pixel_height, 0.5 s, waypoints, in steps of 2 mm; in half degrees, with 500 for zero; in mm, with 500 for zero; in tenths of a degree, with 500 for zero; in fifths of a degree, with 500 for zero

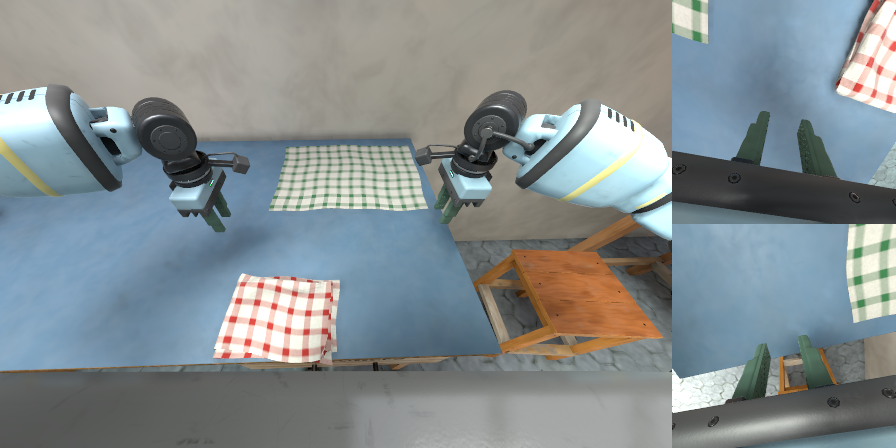R 242 380 337, -1 100 -1, 0 1 100, 33. L -252 381 314, 0 100 0, 1 0 -100, 33. Base. Head 0 52. Camera 1306, 0 78 62, 100 0 0

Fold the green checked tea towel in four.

R442210463 L221218462 B509493499 E499499
